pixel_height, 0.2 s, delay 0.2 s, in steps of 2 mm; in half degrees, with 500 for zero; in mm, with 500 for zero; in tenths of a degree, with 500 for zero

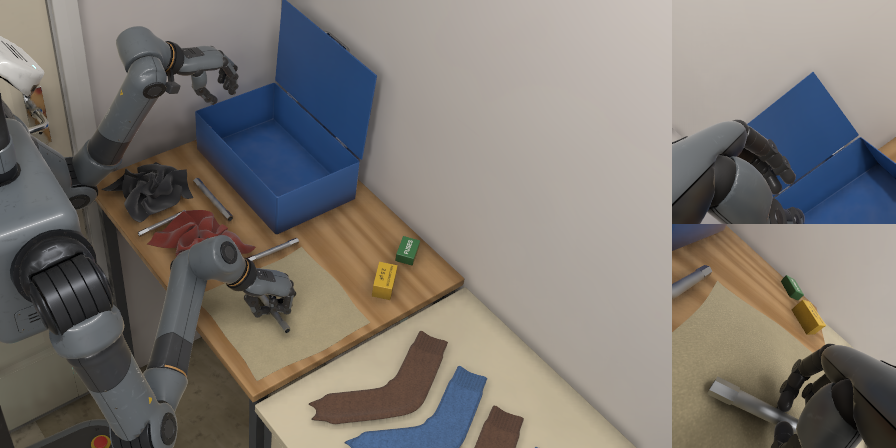R -26 1428 1182, 10 99 -10, 94 -6 33, 2, tips 17 31 108, 25 56 109, 6 44 66, -13 42 58. L -158 1126 1503, 27 94 19, -75 33 -57, 24, tips 17 -26 123, 25 -67 125, 6 -67 124, -14 -67 121. Base. Camera 2242, 5 70 71, 100 -7 0

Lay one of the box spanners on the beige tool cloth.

R273312404500500500498t500503499i500496499m500500500r500500501 L220091558500500500501t500500500i500500500r500500500 B500500500
